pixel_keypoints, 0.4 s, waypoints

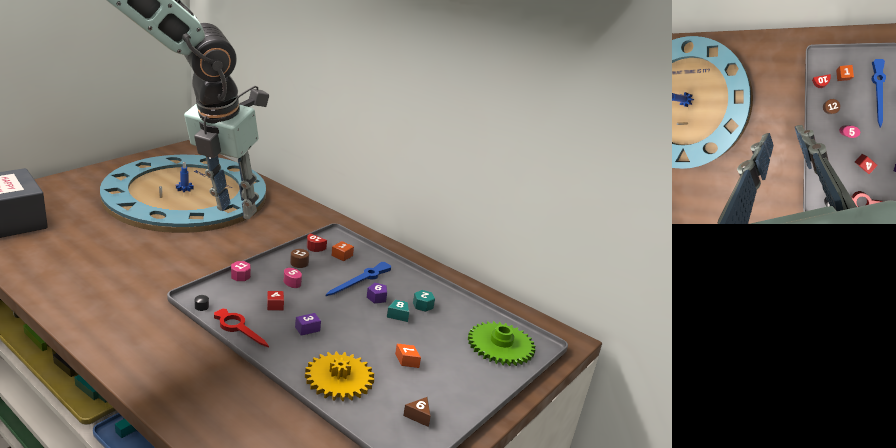R -172 -39 1192, 4 74 67, 89 28 -37, 41. Base. Camera 639, 8 -88 -46

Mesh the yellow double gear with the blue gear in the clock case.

R428438405419522409451540406 B500500500
